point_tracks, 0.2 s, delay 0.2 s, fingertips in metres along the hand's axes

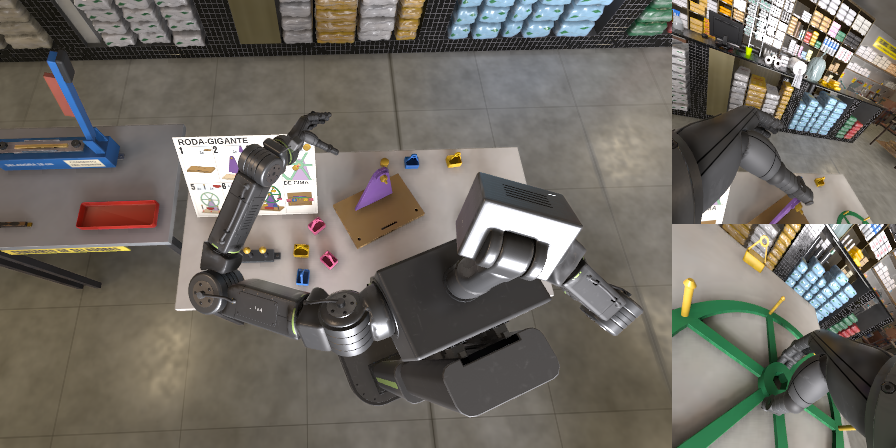R 564 16 1298, 1 30 95, 27 -92 29, 43, tips 12 5 104, 19 61 105, 6 61 105, -8 34 49, -18 34 44. L -13 -211 855, 86 1 50, 19 92 -35, 81, tips 13 10 103, 18 -89 104, 3 -89 105, -11 -90 102, -24 -88 86. Base. Camera 1228, 1 -36 -93
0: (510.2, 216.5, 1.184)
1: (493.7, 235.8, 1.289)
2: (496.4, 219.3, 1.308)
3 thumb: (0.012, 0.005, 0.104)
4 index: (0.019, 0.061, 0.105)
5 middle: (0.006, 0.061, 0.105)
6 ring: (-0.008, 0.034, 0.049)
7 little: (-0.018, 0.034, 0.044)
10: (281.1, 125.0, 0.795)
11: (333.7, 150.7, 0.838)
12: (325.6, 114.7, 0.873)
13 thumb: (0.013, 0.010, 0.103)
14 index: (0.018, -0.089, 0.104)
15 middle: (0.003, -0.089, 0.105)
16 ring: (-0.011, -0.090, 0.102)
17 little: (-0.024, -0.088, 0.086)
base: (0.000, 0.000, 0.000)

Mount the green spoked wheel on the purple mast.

0: (513.1, 211.5, 1.144)
1: (496.6, 228.9, 1.252)
2: (498.6, 216.0, 1.265)
3 thumb: (0.014, 0.031, 0.101)
4 index: (0.019, 0.048, 0.102)
5 middle: (0.005, 0.049, 0.101)
6 ring: (-0.009, 0.035, 0.047)
7 little: (-0.018, 0.035, 0.043)
10: (281.3, 124.7, 0.795)
11: (333.9, 150.5, 0.838)
12: (325.7, 114.5, 0.873)
